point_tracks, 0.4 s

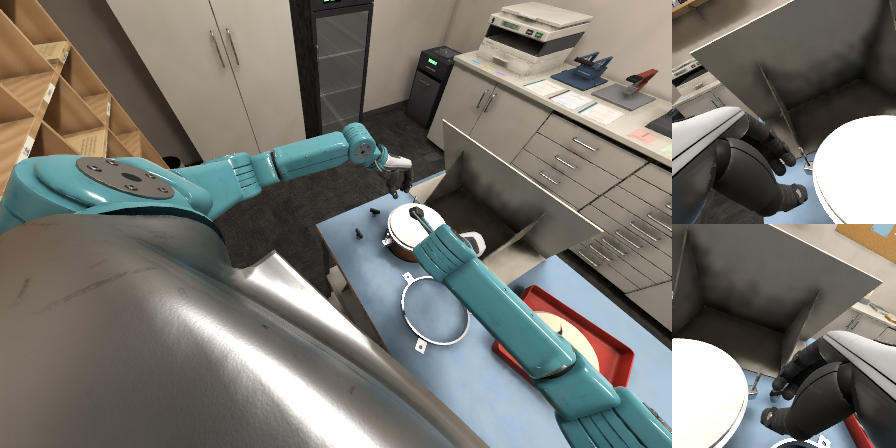R 272 63 545, 3 27 96, 98 -19 3, 21, tips 15 29 124, 21 65 125, 4 65 125. L 189 -96 656, 25 70 67, -80 53 -27, 22, tips 15 -28 125, 21 -65 126, 4 -66 126. Base. Camera 613, 0 -57 -82
0: (475.2, 238.7, 0.430)
1: (438.7, 250.6, 0.544)
2: (455.2, 247.2, 0.545)
3: (0.015, 0.029, 0.124)
4: (0.021, 0.065, 0.125)
5: (0.004, 0.065, 0.125)
10: (396.8, 153.1, 0.577)
11: (394.1, 194.0, 0.651)
12: (404.5, 186.9, 0.662)
13: (0.015, -0.028, 0.125)
14: (0.021, -0.065, 0.126)
15: (0.004, -0.066, 0.126)
base: (0.000, 0.000, 0.000)

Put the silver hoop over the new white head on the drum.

0: (514.9, 277.3, 0.382)
1: (462.9, 283.7, 0.494)
2: (478.5, 276.2, 0.500)
10: (398.2, 182.3, 0.510)
11: (397.5, 223.0, 0.587)
12: (406.3, 212.5, 0.602)
13: (0.016, -0.028, 0.125)
